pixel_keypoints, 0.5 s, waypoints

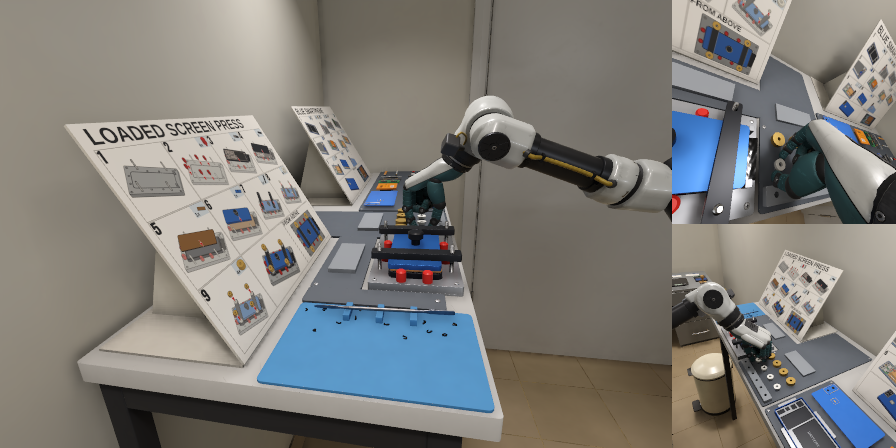R 172 2 694, 5 95 32, -75 -17 63, 10, tips 15 29 124, 16 64 126, 7 44 74, -10 40 66, -21 39 59. Base. Camera 240, -6 -95 -31

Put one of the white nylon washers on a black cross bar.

R587410501589502505580499497t501509498i501488497m500500499r500500498l500501499
